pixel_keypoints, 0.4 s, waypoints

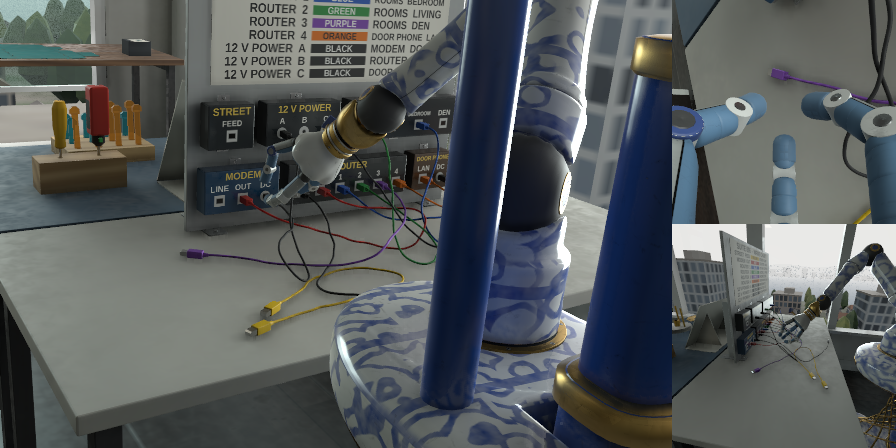R -104 -59 1300, -69 46 56, 52 85 -5, 30, tips 0 -23 147, 20 11 147, -20 12 147. Base. Camera 1315, 7 -95 -32

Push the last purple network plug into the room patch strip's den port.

R442408551383449527403485533i500500500m500500500 B500500500
